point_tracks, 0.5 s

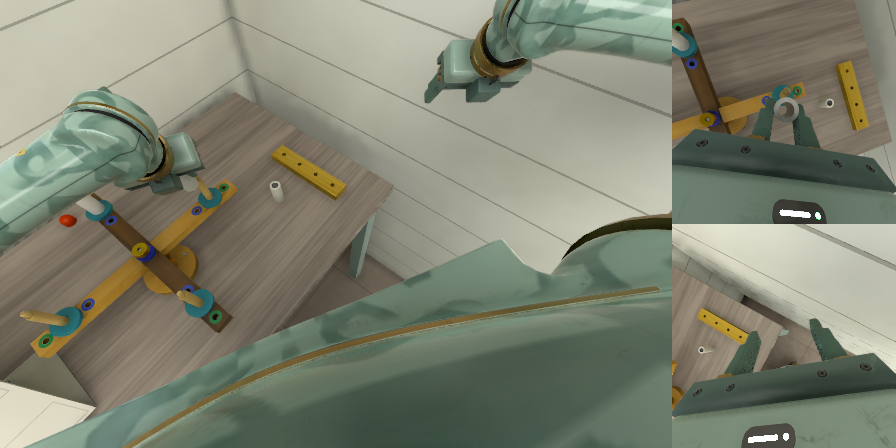R 204 -228 483, -3 -4 100, 100 -4 3, 68. L -278 -91 492, -20 -1 98, 92 -34 18, 25. Base. Camera 638, 0 -47 -89
0: (491.7, 54.6, 0.363)
1: (426.0, 94.1, 0.482)
2: (475.6, 92.8, 0.484)
10: (148.7, 157.4, 0.375)
11: (192.9, 168.7, 0.496)
12: (167.1, 176.4, 0.488)
base: (0.000, 0.000, 0.000)

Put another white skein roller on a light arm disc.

0: (491.8, 54.5, 0.363)
1: (426.1, 94.1, 0.482)
2: (475.7, 92.8, 0.484)
10: (151.6, 147.0, 0.388)
11: (187.0, 162.5, 0.508)
12: (175.8, 165.9, 0.504)
